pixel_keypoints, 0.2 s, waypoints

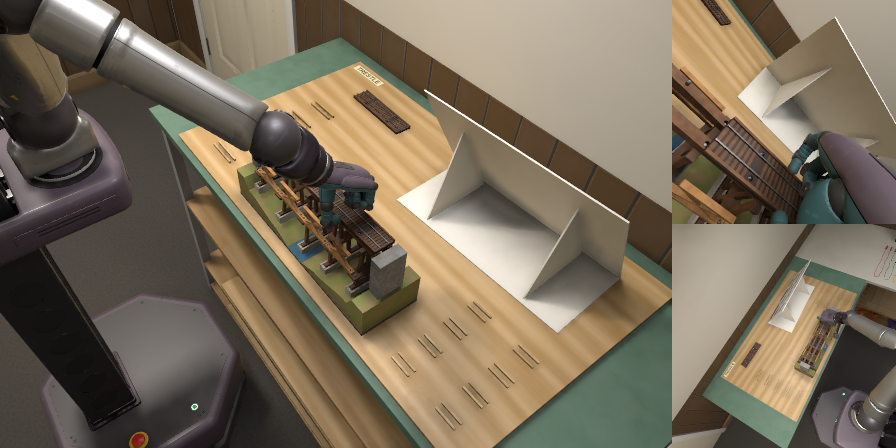R 26 -10 943, 14 80 59, 81 -44 40, 25, tips 15 20 106, 16 74 107, 7 45 63, -10 43 56, -22 42 51. Base. Camera 861, 0 -67 -74

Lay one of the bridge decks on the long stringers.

R507391489506488493521478488t501506499i501492498m500500500r500500500l500500500 B500500500
